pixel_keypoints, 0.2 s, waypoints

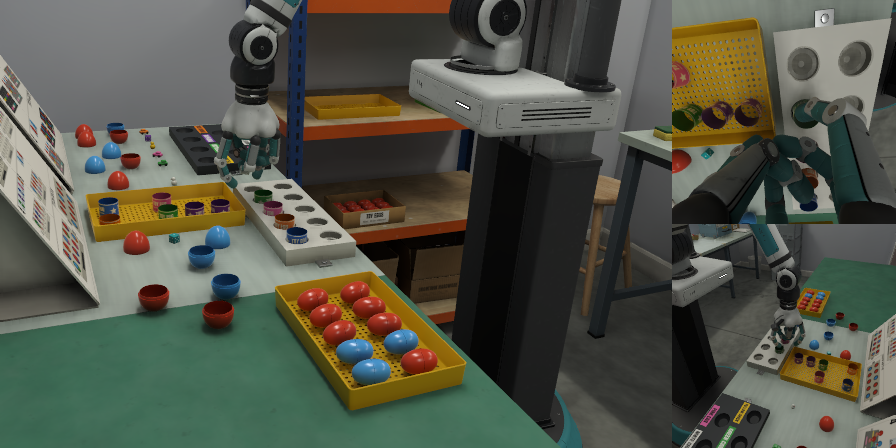R -163 -87 1333, -8 90 43, 80 32 -51, 20, tips 0 29 98, 31 -10 147, 5 -12 115, -6 -11 115, -31 -10 147. Camera 527, 5 -92 -39

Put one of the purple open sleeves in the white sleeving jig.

R394339495383429490405435494t500499502i501500501m487499487r513498488l499500500
